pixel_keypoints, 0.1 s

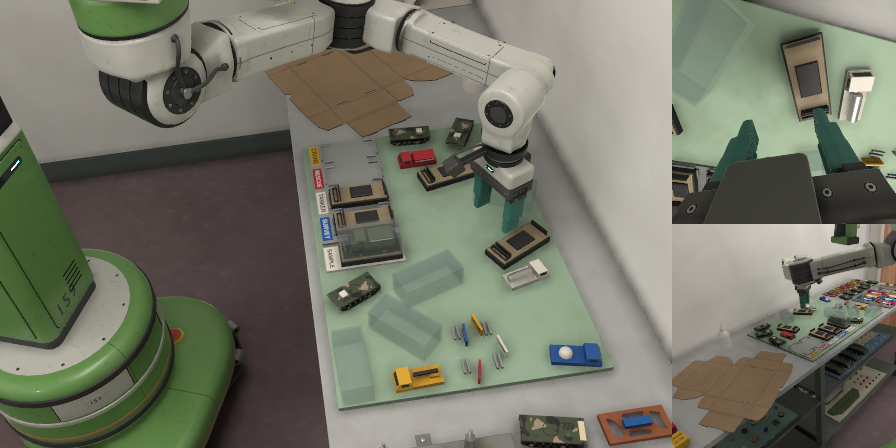R 270 -22 1192, 7 70 71, 50 59 -63, 62. Base. Camera 935, -8 -70 -71

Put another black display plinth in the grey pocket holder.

R686418499661478498695519500
